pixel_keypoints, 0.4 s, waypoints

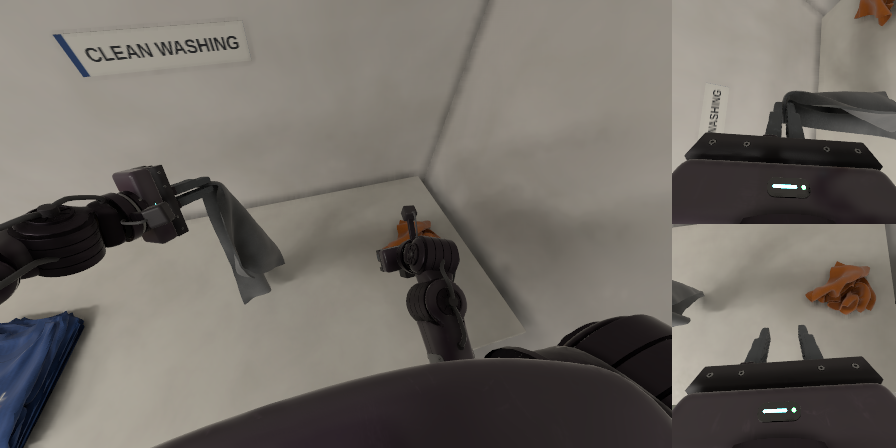R 135 77 642, -14 10 98, 97 -20 16, 40. L -245 -71 471, 36 -43 82, 13 90 42, 5. Base. Head -15 52. Camera 1643, 0 -61 -79

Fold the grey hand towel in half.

R573546500541548500563540500 L302479500369453502364429497 B500500500 E501500
